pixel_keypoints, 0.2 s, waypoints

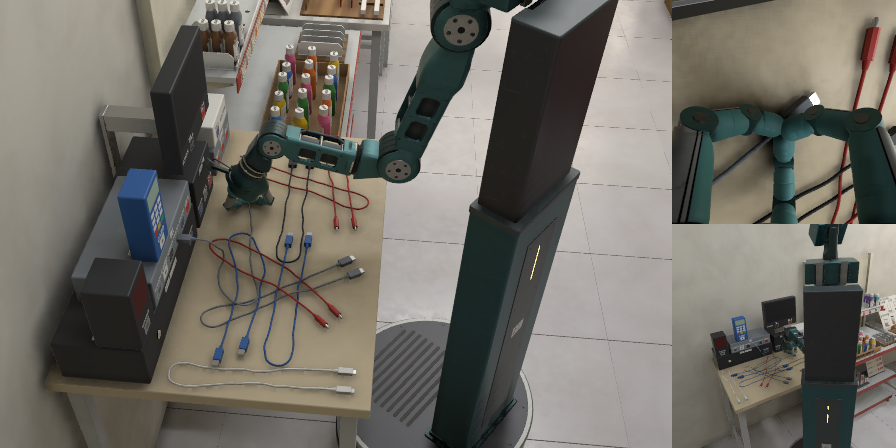R -206 -59 1823, -10 33 94, 76 -58 28, 0, tips 0 -9 136, 5 3 133, -9 5 136. Base. Camera 1220, 1 -72 -69

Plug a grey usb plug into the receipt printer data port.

R413429498408465498418454499t500517485i483490483m521487477 B500500500
